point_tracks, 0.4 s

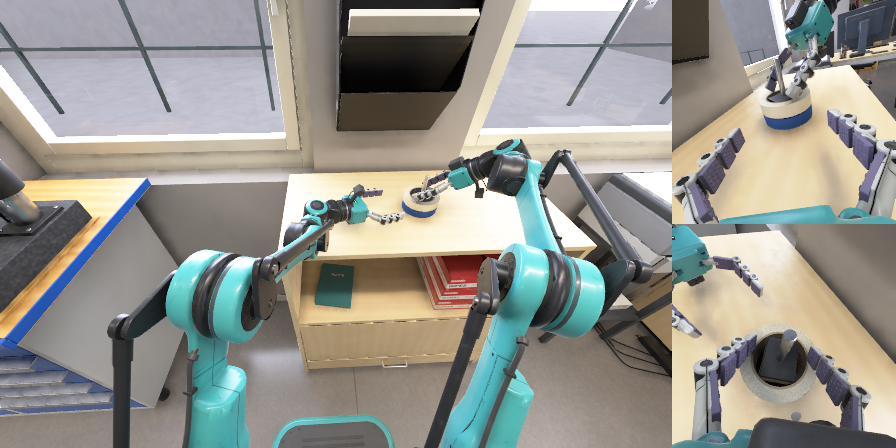R 276 -109 824, -61 23 76, 56 -56 62, 88. L 175 -66 804, 91 -16 38, 39 63 -67, 114. Camera 967, 0 -73 -69
0: (456.9, 175.4, 0.733)
1: (414.5, 197.5, 0.790)
2: (426.2, 181.5, 0.858)
10: (357.4, 207.2, 0.758)
11: (403.0, 215.2, 0.759)
12: (380.0, 190.5, 0.849)

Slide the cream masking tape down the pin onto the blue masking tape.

0: (454.8, 180.4, 0.742)
1: (414.0, 202.4, 0.804)
2: (425.7, 186.2, 0.867)
10: (357.3, 207.2, 0.758)
11: (402.8, 215.3, 0.760)
12: (379.8, 190.6, 0.850)
